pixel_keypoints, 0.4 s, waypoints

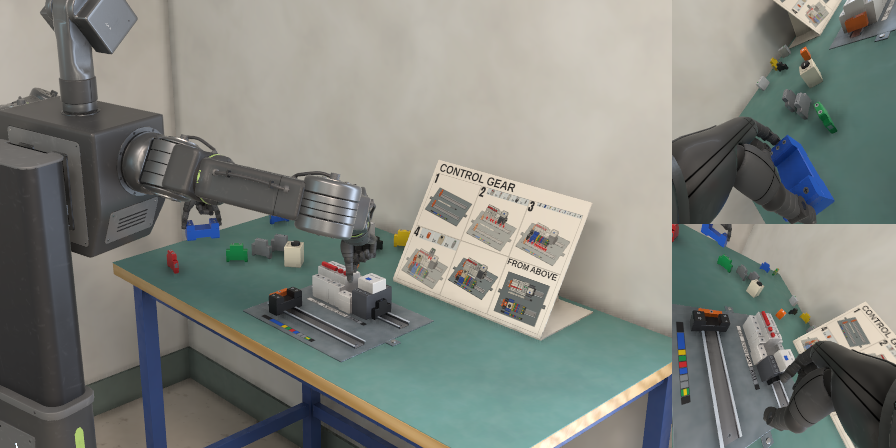R 33 97 2070, 0 93 36, 19 -35 92, 21, tips 12 16 104, 12 62 105, 5 37 62, -9 34 56, -18 33 50. L -332 -2 2546, 1 93 36, -96 10 -25, 52, tips 13 5 104, 13 -82 105, 5 -36 58, -9 -34 52, -17 -33 47. Base. Camera 973, -1 -94 -35

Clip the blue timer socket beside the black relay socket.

R515487500513575501517565499t500500500i500499500m500500500r500500500l500500500 L384411455375485455399480456t501472501i501528500m500500496r500500498l500499497 B500500500
